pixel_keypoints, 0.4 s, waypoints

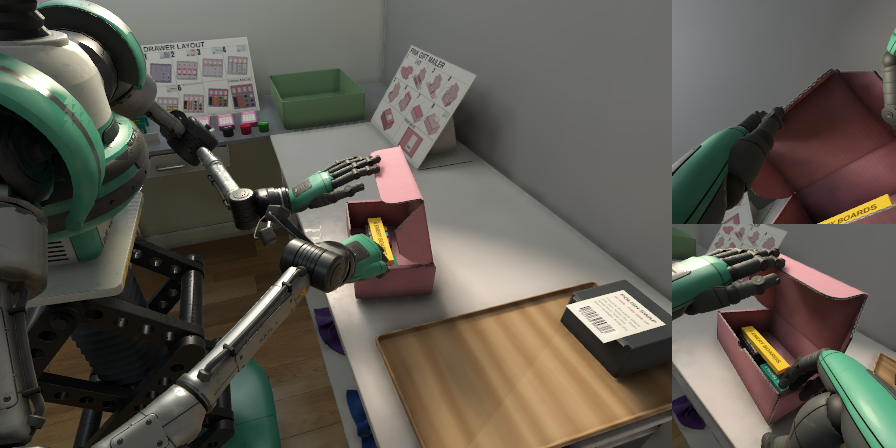R 22 86 693, -9 51 85, 75 -53 39, 54, tips 15 14 124, 21 79 125, 4 87 126, -12 80 122, -28 82 110. L 39 -34 793, 80 34 50, -54 76 35, 28, tips 55 -104 74, 28 -140 99, 4 -154 102, -18 -142 101, -40 -123 85. Base. Camera 1346, -3 -81 -59

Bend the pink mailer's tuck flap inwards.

R521525498498589499525559495t500501500i500500500m499483499r500500500 L470380435510441444524417449t500500500i499501502m500500499r500497497l500500500 B500500500
